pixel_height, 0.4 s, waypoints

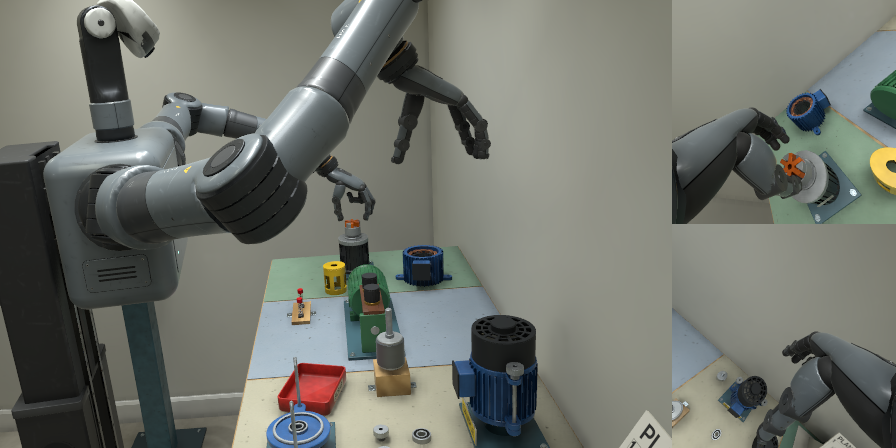R 138 190 942, 0 100 0, 99 0 15, 96, tips 17 -13 122, 29 106 123, 6 107 125, -18 107 121. L 12 496 1672, 1 100 -1, -100 1 5, 53, tips 17 -12 124, 27 -81 125, 6 -81 125, -13 -40 66. Camera 668, -2 30 95, 100 7 0

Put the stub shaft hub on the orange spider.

R436151478500500500500 L376230169500530500511t500506500i501494500m500494500r500500500
